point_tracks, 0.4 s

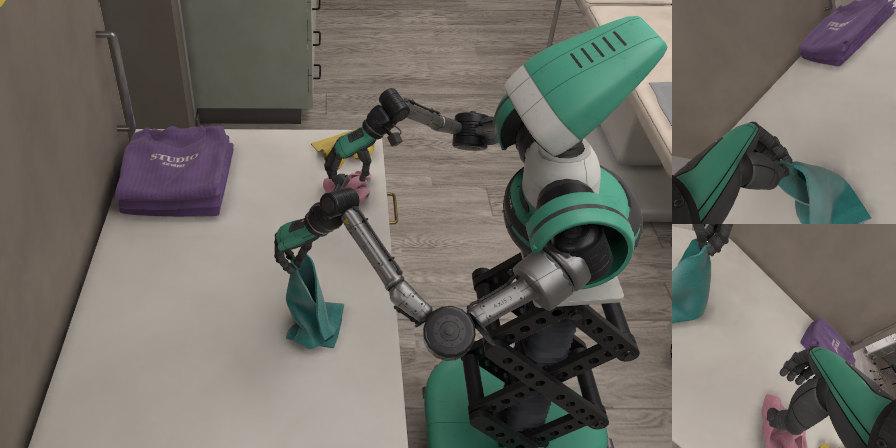R 33 -115 1875, -2 75 67, -99 9 -13, 50, tips 15 14 124, 20 79 125, 4 79 126, -13 80 122, -28 82 109. L -85 80 1638, 3 74 67, 97 12 -19, 0, tips 9 -45 123, 20 -56 125, 0 -57 128, -13 -50 123, -27 -50 109. Base. Camera 2139, 1 -74 -67
0: (349.9, 137.4, 1.795)
1: (362.2, 175.8, 1.879)
2: (334.6, 178.2, 1.870)
3: (0.015, 0.014, 0.124)
4: (0.020, 0.079, 0.125)
5: (0.004, 0.079, 0.126)
6: (-0.013, 0.080, 0.122)
7: (-0.028, 0.082, 0.109)
10: (292.2, 218.3, 1.558)
11: (300.6, 260.2, 1.636)
12: (291.7, 258.9, 1.640)
13: (0.009, -0.045, 0.123)
14: (0.020, -0.056, 0.125)
15: (0.000, -0.057, 0.128)
16: (-0.013, -0.050, 0.123)
17: (-0.027, -0.050, 0.109)
base: (0.000, 0.000, 0.000)

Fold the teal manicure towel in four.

0: (349.8, 137.4, 1.795)
1: (362.2, 175.8, 1.879)
2: (334.7, 178.2, 1.870)
4: (0.021, 0.079, 0.125)
6: (-0.013, 0.079, 0.121)
10: (280.0, 224.3, 1.615)
11: (288.9, 264.5, 1.693)
12: (280.3, 263.3, 1.697)
13: (0.020, -0.082, 0.100)
14: (0.020, -0.035, 0.115)
15: (0.005, -0.038, 0.119)
16: (-0.012, -0.048, 0.121)
